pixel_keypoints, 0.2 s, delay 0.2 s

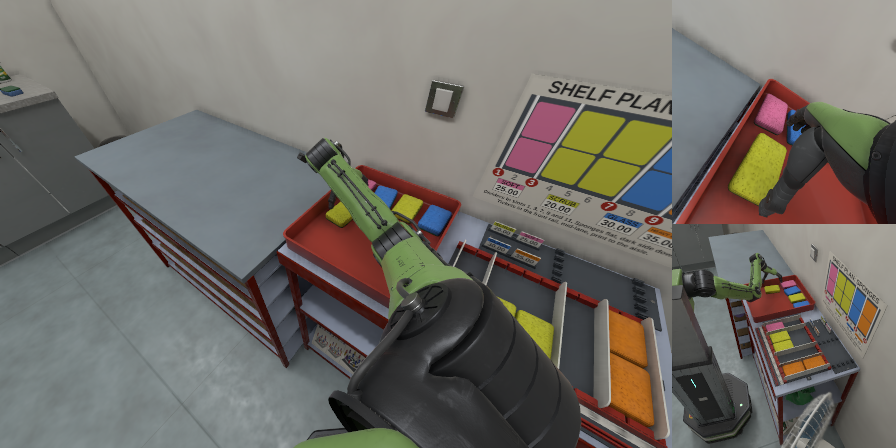R 30 -89 832, 1 70 71, 66 -54 52, 96, tips 15 -19 119, 21 113 120, 4 113 122, -13 114 118. Base. Head -49 46. Camera 617, 0 -70 -72

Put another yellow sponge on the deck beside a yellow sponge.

R508423536494481535517455534t500500500i500500500m500500500r500500500 B500500500 E500500
